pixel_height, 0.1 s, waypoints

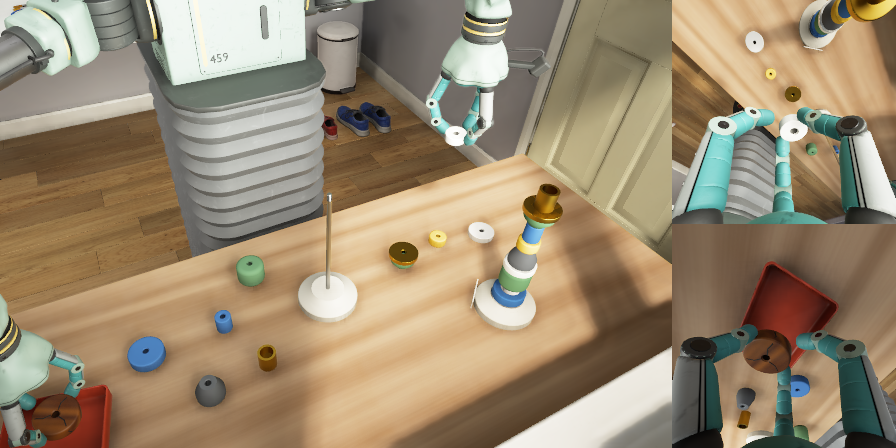R -384 646 323, 0 100 0, -24 0 97, 51, tips 0 -42 147, 21 13 144, -30 18 146. L 212 422 692, 0 100 0, 32 0 -95, 32, tips 0 26 147, 18 -11 145, -21 -15 146. Camera 724, 1 68 74, 100 -2 0

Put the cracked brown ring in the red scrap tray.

R043409072499500500485t500509498i500500500m507490497 L461127303500500500485t500497499i500500500m503505498
